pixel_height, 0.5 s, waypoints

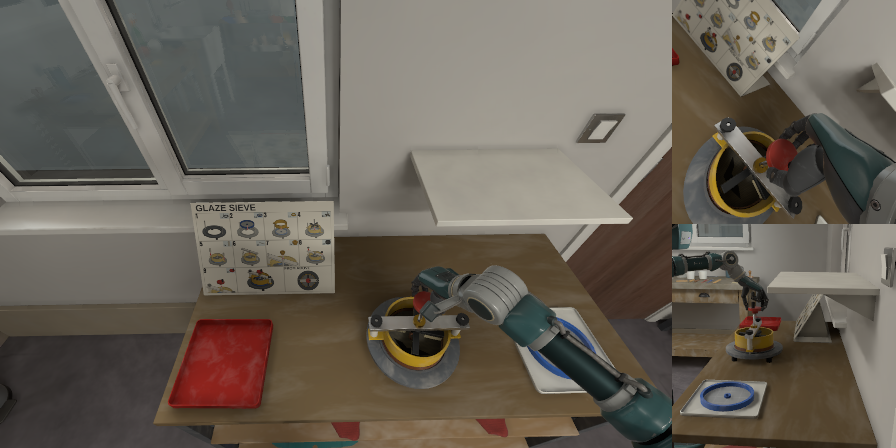R 206 603 339, 1 100 0, -32 0 95, 45, tips 20 20 124, 22 82 128, -5 79 125, -10 41 57, -21 40 52. Base. Camera 819, 0 71 71, 100 0 0

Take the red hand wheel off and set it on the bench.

R426299234500500500485t497551475i500482498m510465484r500502499l500501499 B500500500
